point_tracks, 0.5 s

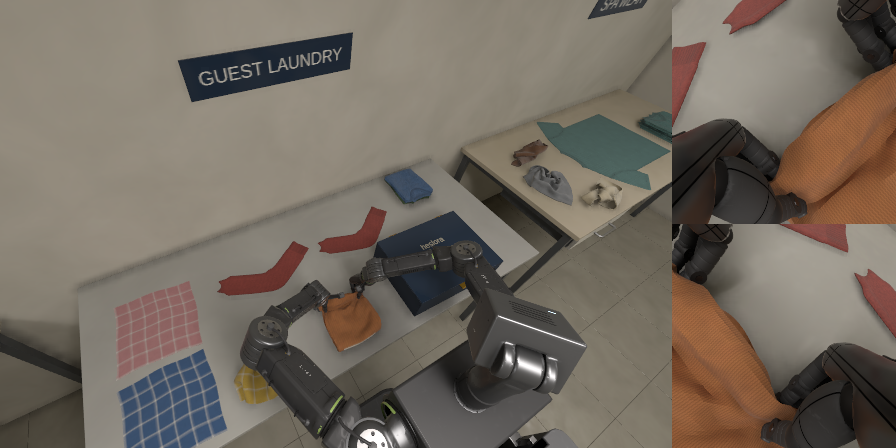R 82 279 1203, 5 87 50, -58 -38 72, 1, tips 13 29 105, 18 43 106, 4 43 105, -10 38 103, -23 40 92. L -43 320 1161, 17 83 54, 23 50 -84, 1, tips 13 -29 105, 18 -43 106, 3 -43 105, -10 -39 103, -23 -40 92. Base. Camera 1116, 5 -64 -77
0: (355.2, 269.7, 1.143)
1: (357.5, 295.2, 1.195)
2: (354.1, 292.3, 1.211)
3: (0.013, 0.029, 0.105)
4: (0.018, 0.043, 0.106)
5: (0.004, 0.043, 0.105)
6: (-0.010, 0.038, 0.103)
7: (-0.023, 0.040, 0.092)
10: (317.4, 284.3, 1.097)
11: (324.4, 309.0, 1.152)
12: (323.3, 305.0, 1.170)
13: (0.013, -0.029, 0.105)
14: (0.018, -0.043, 0.106)
15: (0.003, -0.043, 0.105)
16: (-0.010, -0.039, 0.103)
17: (-0.023, -0.040, 0.092)
base: (0.000, 0.000, 0.000)

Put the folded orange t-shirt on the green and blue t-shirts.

0: (356.2, 269.0, 1.137)
1: (357.9, 294.5, 1.191)
2: (354.6, 291.7, 1.205)
3: (0.020, 0.075, 0.073)
4: (0.014, 0.016, 0.089)
5: (0.004, 0.028, 0.097)
6: (-0.010, 0.038, 0.102)
10: (317.7, 284.0, 1.089)
11: (324.6, 308.4, 1.147)
12: (323.6, 304.5, 1.163)
13: (0.021, -0.075, 0.073)
14: (0.014, -0.015, 0.089)
15: (0.005, -0.030, 0.097)
16: (-0.010, -0.038, 0.103)
17: (-0.023, -0.041, 0.092)
